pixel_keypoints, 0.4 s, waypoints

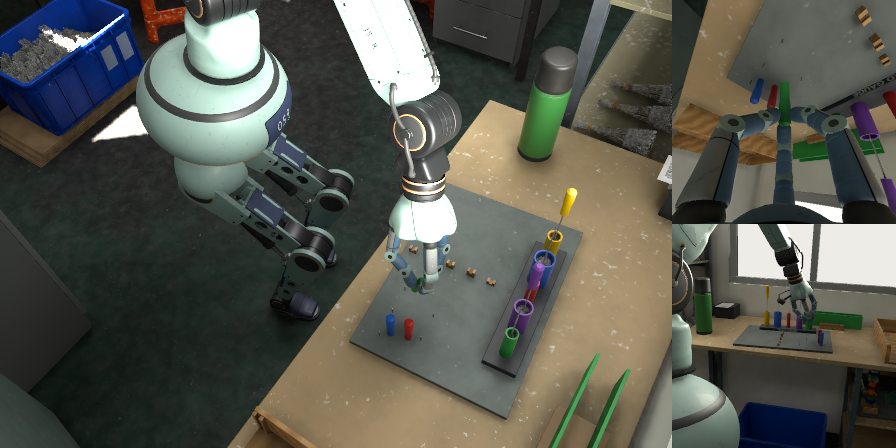R 129 85 912, 5 86 50, 94 13 -32, 11, tips 0 -13 147, 12 8 147, -11 7 146. Base. Camera 905, -8 -59 -80

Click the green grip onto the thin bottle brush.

R588486469604586467617580474t499510495i487491492m509496495 B500500500
